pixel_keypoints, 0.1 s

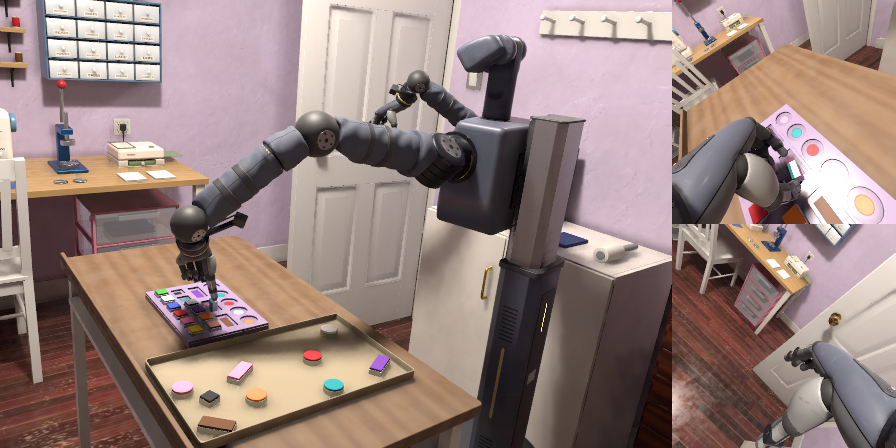R 161 -294 1967, -8 95 30, -74 -26 63, 96, tips 15 -12 123, 21 106 124, 4 106 125, -13 107 122, -28 104 102. L -277 146 1293, 16 92 35, 36 28 -89, 21, tips 15 -21 125, 16 -72 125, 6 -44 75, -10 -40 66, -21 -39 59. Camera 616, 8 -95 -30

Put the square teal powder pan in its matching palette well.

R550316500560374500533365500 L363527502377604504374596499t500500499i500501500m500500500r500500500l500500500
